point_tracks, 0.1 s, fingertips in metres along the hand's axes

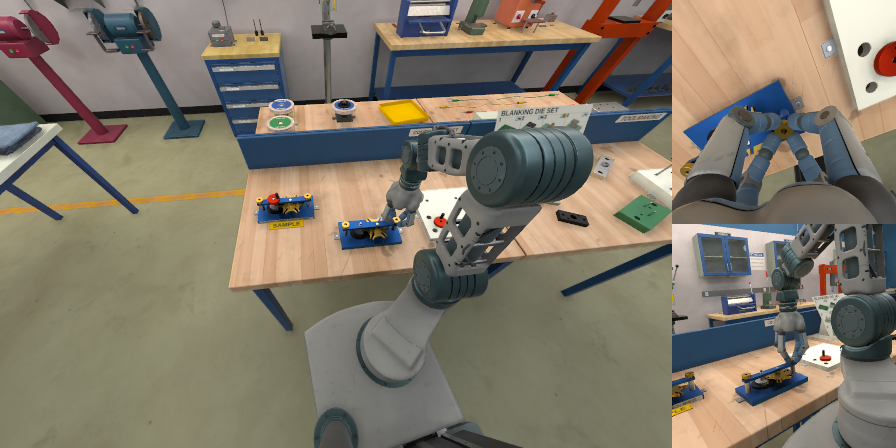R 208 -18 766, 0 60 80, 41 73 -55, 20, tips 0 -19 157, 20 0 157, 0 20 157, -19 0 157. Base. Camera 683, 0 -60 -80
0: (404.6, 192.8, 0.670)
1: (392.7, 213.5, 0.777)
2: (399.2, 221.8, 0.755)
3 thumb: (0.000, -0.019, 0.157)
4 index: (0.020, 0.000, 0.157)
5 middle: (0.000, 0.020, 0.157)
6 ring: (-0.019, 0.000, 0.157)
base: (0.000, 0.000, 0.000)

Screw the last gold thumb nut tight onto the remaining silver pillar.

0: (404.7, 192.4, 0.668)
1: (394.0, 214.7, 0.771)
2: (398.1, 219.9, 0.758)
3 thumb: (0.000, -0.008, 0.152)
4 index: (0.005, 0.000, 0.149)
5 middle: (0.000, 0.003, 0.149)
6 ring: (-0.003, 0.000, 0.149)
